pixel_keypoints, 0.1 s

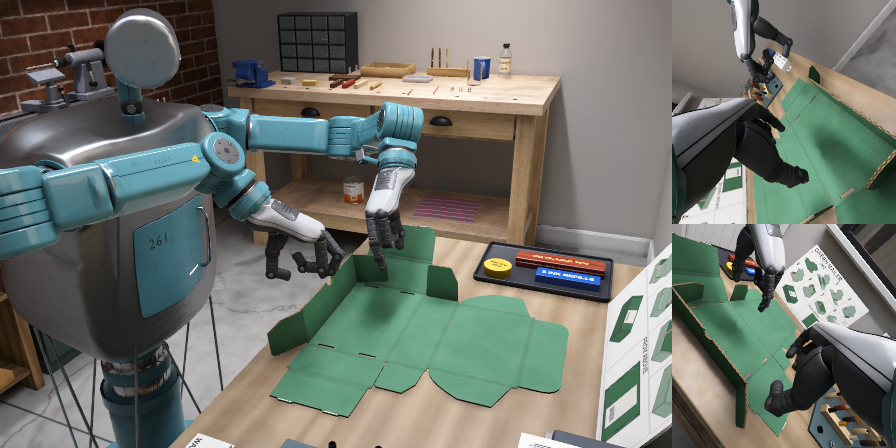R -45 86 901, 10 92 38, 98 -3 -19, 26, tips 16 18 108, 17 74 107, 6 43 73. L 92 47 1006, 20 94 28, 41 -34 84, 47, tips 15 -4 125, 15 -90 126, 6 -43 74. Base. Camera 563, -4 -92 -40

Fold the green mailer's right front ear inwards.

R446481506444590508470592503t500500499i500500500m500500500 L539461505559549508546575504t500501500i500500500m500500500 B500500500
